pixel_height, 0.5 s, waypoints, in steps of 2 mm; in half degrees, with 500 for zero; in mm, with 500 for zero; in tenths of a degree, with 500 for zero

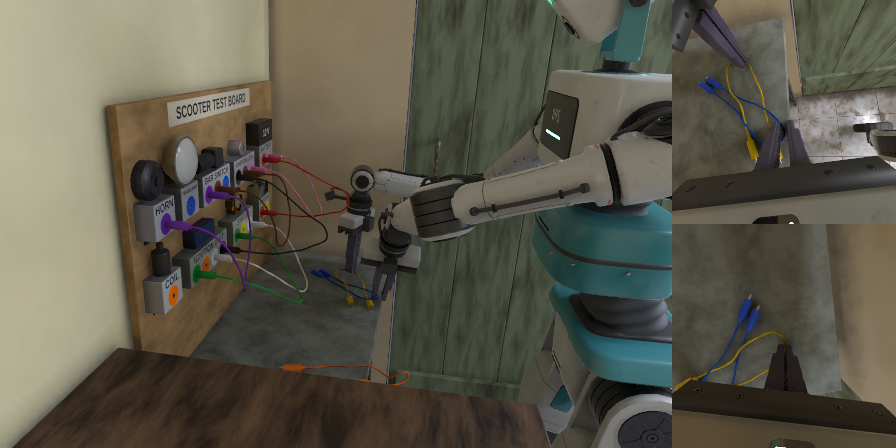R 60 567 1279, -8 100 4, 47 0 88, 2. L 126 560 1110, -9 90 42, 99 14 -9, 13. Base. Camera 1320, 1 33 95, 100 -3 0

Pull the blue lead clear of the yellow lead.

R350267376500500500498 L378295378500500500487 B500500500
